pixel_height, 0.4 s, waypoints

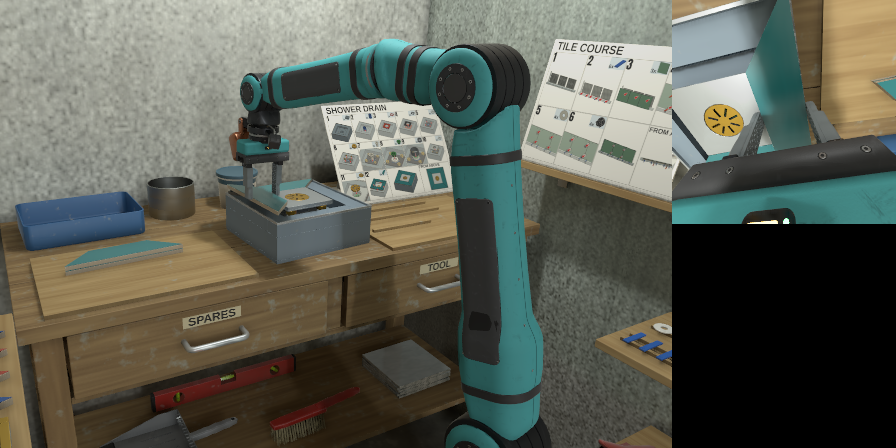R -155 391 1294, -2 100 -2, -81 -3 -59, 59. Camera 517, 1 34 94, 100 -3 0

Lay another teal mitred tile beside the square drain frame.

R262191126500502500489
